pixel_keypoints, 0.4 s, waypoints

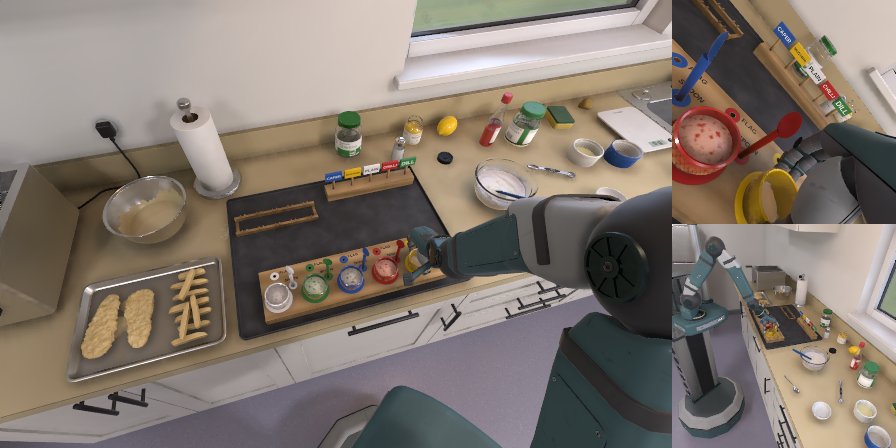R 204 84 779, 13 55 82, -17 -81 57, 49, tips 15 13 124, 24 77 125, 7 78 125. Base. Head 40 55. Camera 738, 0 -58 -82

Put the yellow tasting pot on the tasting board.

R586511501587570498577530503t500497500i500503500m500503500 B500500500
